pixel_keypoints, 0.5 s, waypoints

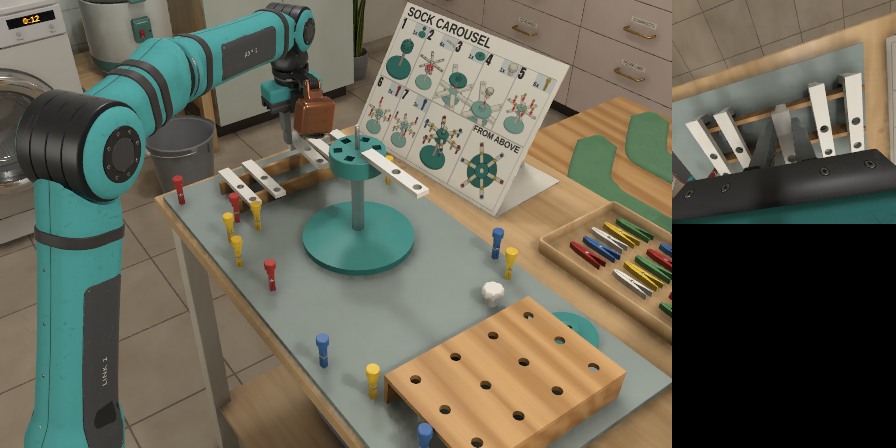R -82 -179 1416, 3 79 61, 86 -33 38, 22. Camera 807, -3 -79 -61

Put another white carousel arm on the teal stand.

R464241328462338344473338333
